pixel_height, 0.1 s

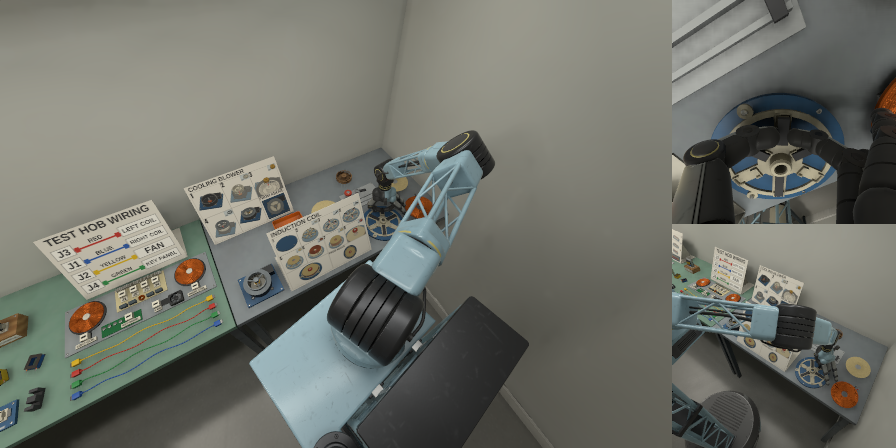R 242 1105 859, 8 100 -2, 100 -8 0, 8, tips 0 -17 158, 30 113 166, 0 14 160, -30 113 166. Base. Camera 1132, 0 82 57, 100 0 0

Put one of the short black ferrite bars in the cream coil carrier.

R382210025500500500497t500501499i500500500m500498499r500500500 B500500500
